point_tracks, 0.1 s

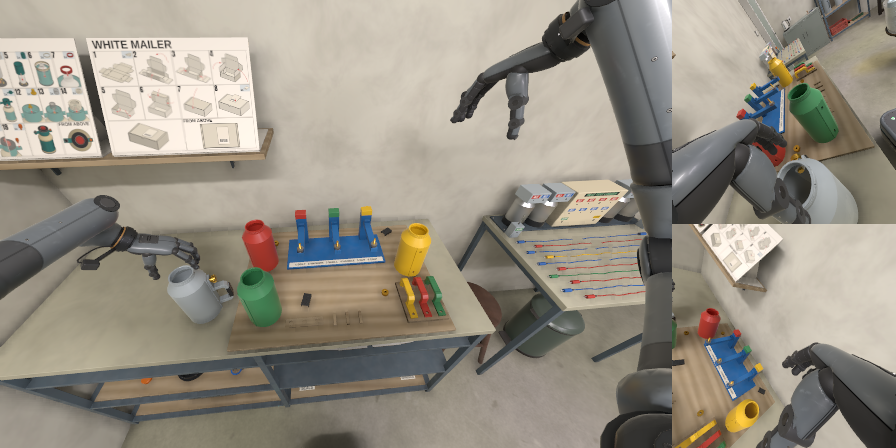R 298 -203 461, 1 75 66, -49 -57 66, 96, tips 17 -12 121, 29 106 124, 6 107 125, -18 106 121. L -473 133 677, 1 76 65, -90 29 -32, 87, tips 17 5 124, 28 -99 125, 6 -99 125, -17 -99 121. Base. Head -5 41. Camera 794, 0 -75 -66
0: (513.0, 47.5, 0.382)
1: (511.6, 131.3, 0.423)
2: (458.6, 114.8, 0.500)
3: (0.017, -0.012, 0.121)
4: (0.029, 0.106, 0.124)
5: (0.006, 0.107, 0.125)
6: (-0.018, 0.106, 0.121)
10: (153.5, 239.2, 0.598)
11: (154.0, 274.7, 0.659)
12: (194.9, 261.7, 0.694)
13: (0.017, 0.005, 0.124)
14: (0.028, -0.099, 0.125)
15: (0.006, -0.099, 0.125)
16: (-0.017, -0.099, 0.121)
base: (0.000, 0.000, 0.000)
head: (-0.086, 0.721)

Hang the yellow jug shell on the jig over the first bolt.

0: (503.3, 62.6, 0.404)
1: (501.3, 140.7, 0.446)
2: (454.7, 124.0, 0.521)
3: (0.017, -0.007, 0.123)
4: (0.029, 0.101, 0.124)
5: (0.006, 0.101, 0.125)
6: (-0.018, 0.102, 0.121)
10: (152.2, 233.5, 0.585)
11: (152.8, 271.2, 0.644)
12: (194.7, 256.3, 0.684)
13: (0.017, 0.006, 0.123)
14: (0.028, -0.099, 0.124)
15: (0.006, -0.098, 0.125)
head: (-0.085, 0.721)
